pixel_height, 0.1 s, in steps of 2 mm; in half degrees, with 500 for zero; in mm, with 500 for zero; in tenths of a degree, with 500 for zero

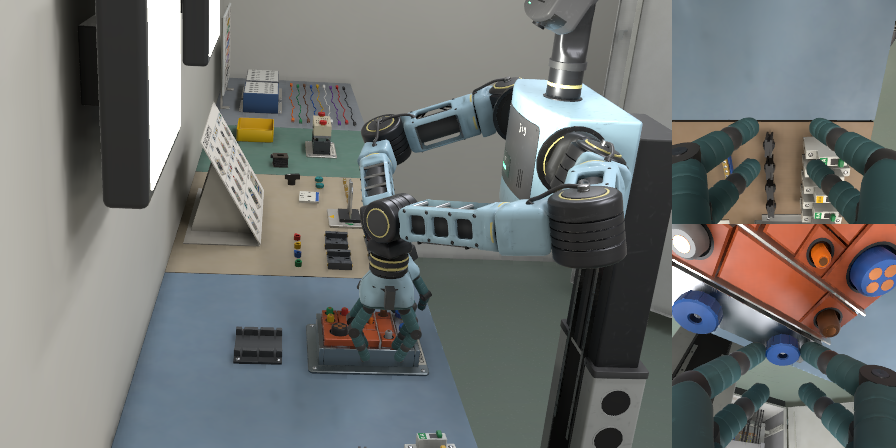R 190 761 1544, 33 91 26, -62 0 79, 24, tips 18 -20 131, 19 20 131, -19 20 131, -19 -20 131. L 113 670 1204, 0 100 0, 100 0 5, 37, tips 19 27 131, 19 -26 131, -19 -27 131, -19 26 131. Base. Camera 1722, 2 36 93, 100 -6 0

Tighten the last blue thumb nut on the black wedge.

R407305480500500500495t500500500i500496500m500496500r500505500 L380346526500500500501t500500500i500500500m500500500r500499500 B500500500
